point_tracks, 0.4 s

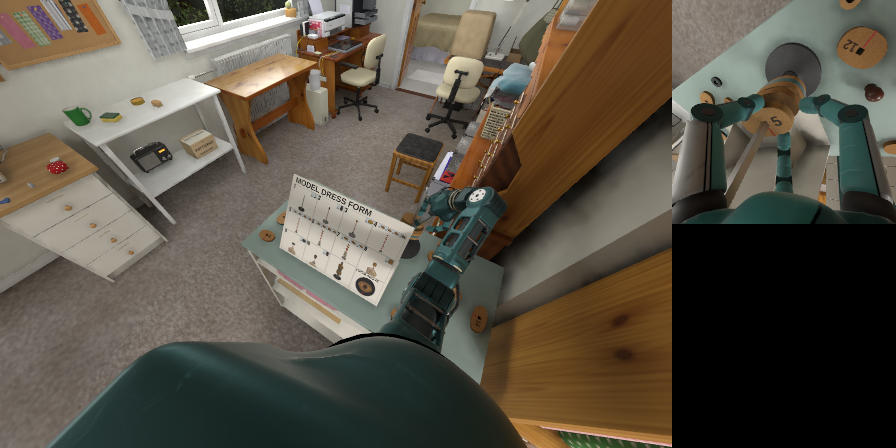R 291 -3 756, -27 45 85, -2 88 -48, 50, tips 0 -35 152, 25 15 151, -31 18 152. Base. Head 32 52. Camera 1532, 0 -61 -79
0: (445.8, 203.2, 0.654)
1: (419.5, 213.1, 0.773)
2: (423.0, 231.3, 0.740)
3: (0.000, -0.035, 0.152)
4: (0.025, 0.015, 0.151)
5: (-0.031, 0.018, 0.152)
base: (0.000, 0.000, 0.000)
head: (0.558, 0.910)

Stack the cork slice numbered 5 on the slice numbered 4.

0: (443.8, 206.8, 0.666)
1: (418.7, 217.8, 0.782)
2: (421.3, 232.1, 0.755)
3: (0.000, -0.031, 0.151)
4: (0.025, 0.014, 0.151)
5: (-0.026, 0.013, 0.151)
head: (0.556, 0.910)
